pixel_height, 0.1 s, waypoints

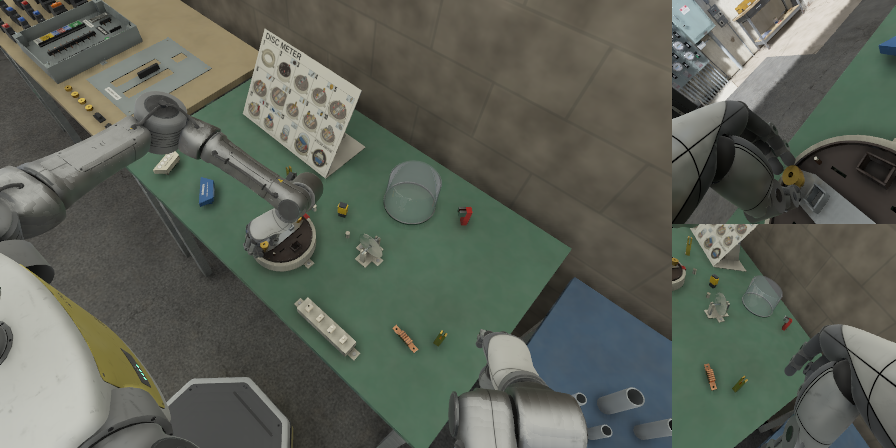R 252 732 169, -1 100 0, 23 0 97, 54, tips 11 2 134, 16 99 135, 7 47 80, -11 43 71. L -187 976 556, -5 100 -1, 93 5 38, 21, tips 16 -33 133, 25 -71 135, 6 -70 135, -11 -71 131. Base. Camera 1044, 0 84 54, 100 -1 0

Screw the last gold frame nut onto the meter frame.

R479369312500499500501t500500500i500500500m500500500r500500499 L264242069499482500499t500504500i500499500m500499500r500500500 B499499500
